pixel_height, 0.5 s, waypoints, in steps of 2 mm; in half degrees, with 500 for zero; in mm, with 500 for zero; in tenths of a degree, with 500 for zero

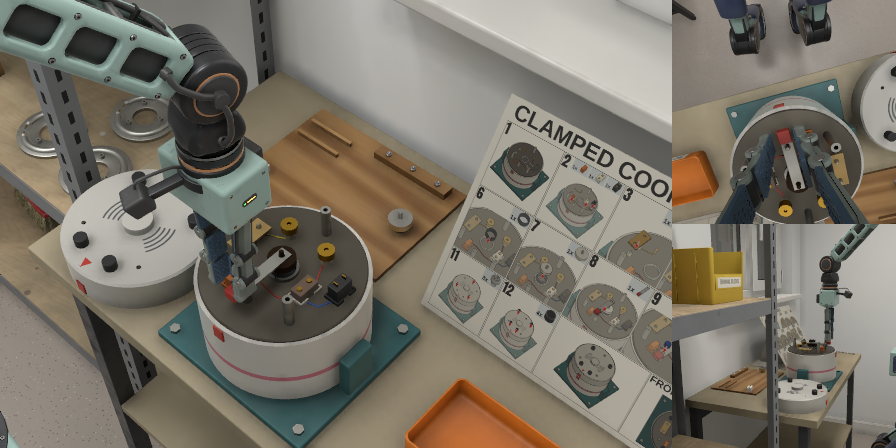R -130 835 659, 0 100 0, -74 0 67, 26. Base. Camera 1754, -1 75 66, 100 2 0

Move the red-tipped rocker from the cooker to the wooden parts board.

R231283451 B500500500
